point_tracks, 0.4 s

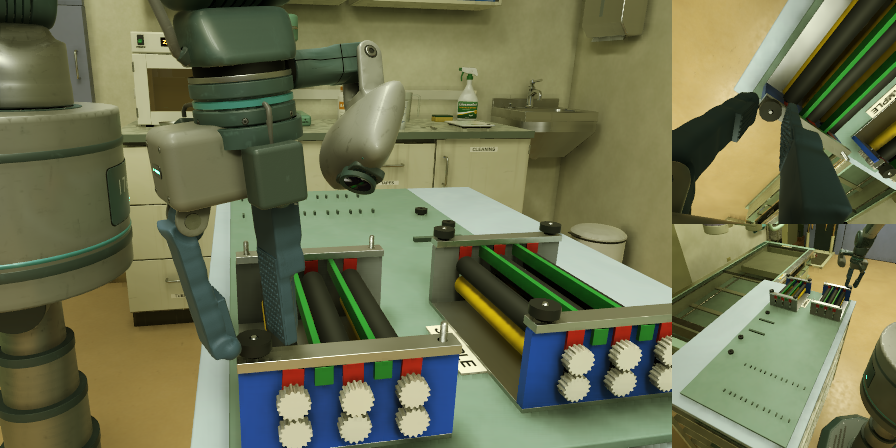R -45 72 379, 8 94 33, 85 -24 48, 30. Base. Camera 296, 1 -96 -28
0: (250.7, 159.4, 0.340)
1: (240.4, 334.0, 0.367)
2: (302.8, 311.4, 0.391)
base: (0.000, 0.000, 0.000)

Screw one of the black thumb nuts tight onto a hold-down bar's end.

0: (246.1, 159.4, 0.341)
1: (249.4, 337.2, 0.364)
2: (263.8, 300.3, 0.410)
